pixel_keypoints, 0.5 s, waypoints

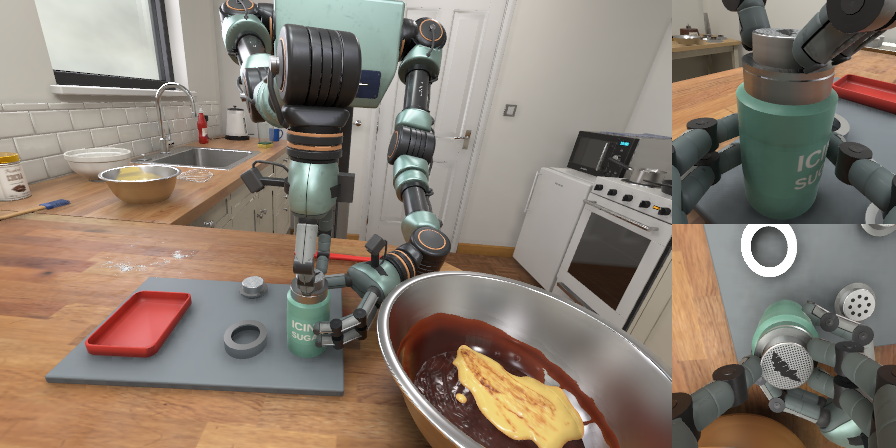R -33 63 388, -6 92 39, 9 -38 92, 29, tips 0 -23 145, 12 24 147, -12 23 146. L -34 129 422, -82 33 -47, -57 -35 74, 51, tips 0 34 145, 12 -34 146, -12 -34 146. Base. Camera 1249, 6 -92 -38

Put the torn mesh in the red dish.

R469411482465562502469543466t500512496i500490497m500492498 L539581499465619487486653512t500466487i500528492m500528492 B500500500
